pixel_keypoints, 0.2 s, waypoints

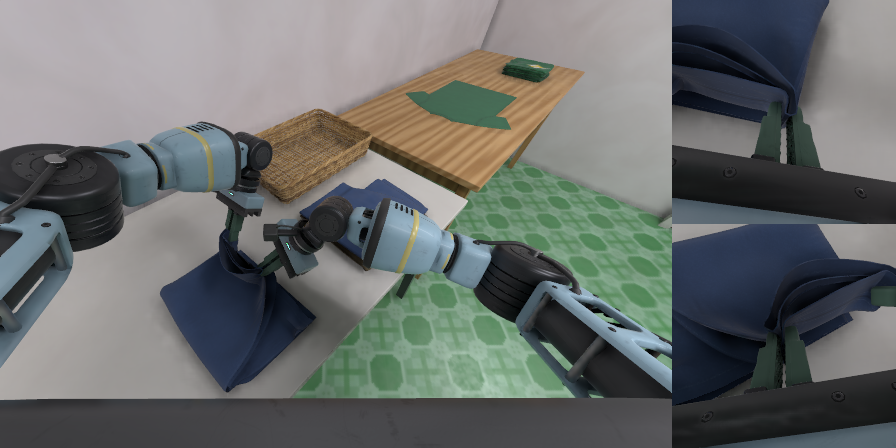R -158 99 528, -73 53 44, -46 -85 26, 5. L -258 26 583, -33 90 28, -78 -43 45, 7. Base. Head 0 50. Camera 543, 0 -64 -77

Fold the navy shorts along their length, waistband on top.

R472525554436569533433558530 L417450539399512526403517533 B500500500
